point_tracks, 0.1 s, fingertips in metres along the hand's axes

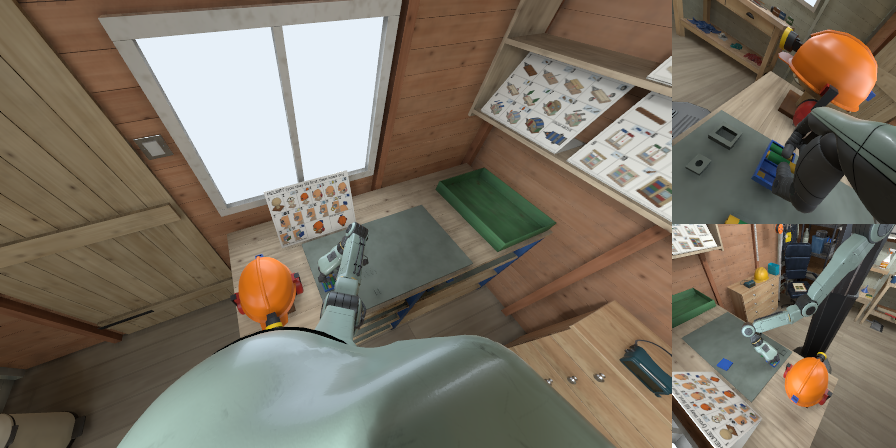R -19 242 982, 4 69 72, -93 28 -22, 1, tips 22 41 129, 25 69 131, 8 54 76, -14 52 67. Base. Head -36 52. Camera 980, 0 -62 -78
0: (329.2, 262.8, 0.895)
1: (333.0, 277.3, 0.984)
2: (328.5, 279.0, 0.980)
3 thumb: (0.022, 0.041, 0.129)
4 index: (0.025, 0.069, 0.131)
5 middle: (0.008, 0.054, 0.076)
6 ring: (-0.014, 0.052, 0.067)
base: (0.000, 0.000, 0.000)
head: (-0.626, 0.902)

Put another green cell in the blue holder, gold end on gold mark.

0: (329.3, 263.8, 0.898)
1: (332.6, 277.6, 0.989)
2: (328.3, 279.2, 0.985)
3 thumb: (0.023, 0.046, 0.127)
4 index: (0.025, 0.065, 0.129)
5 middle: (0.008, 0.053, 0.076)
head: (-0.623, 0.902)
